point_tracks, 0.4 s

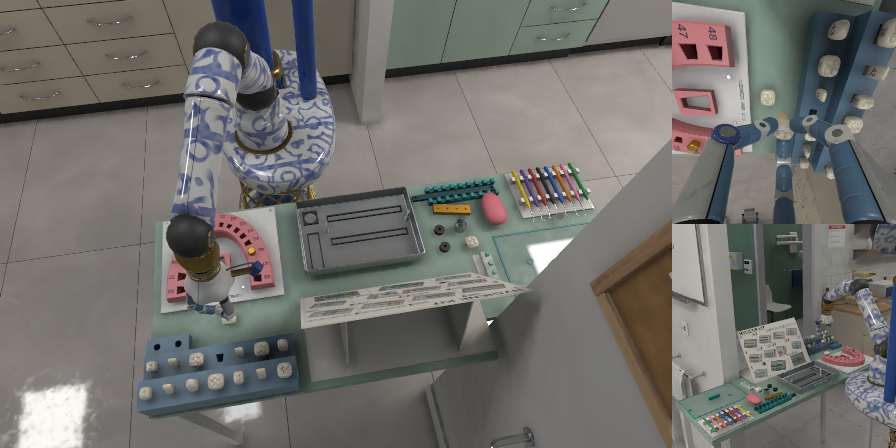R -239 171 933, -2 61 80, -27 76 -59, 17, tips 0 -16 146, 14 8 146, -15 8 146. Base. Camera 1030, 0 -50 -87
0: (206.7, 276.3, 0.838)
1: (222.5, 298.5, 0.944)
2: (215.1, 314.1, 0.922)
3: (0.000, -0.016, 0.146)
4: (0.014, 0.008, 0.146)
5: (-0.015, 0.008, 0.146)
base: (0.000, 0.000, 0.000)

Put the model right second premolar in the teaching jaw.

0: (224.1, 226.3, 0.880)
1: (235.2, 255.2, 0.982)
2: (227.2, 261.4, 0.972)
3: (0.000, -0.007, 0.142)
4: (0.001, 0.000, 0.139)
5: (-0.003, 0.002, 0.140)
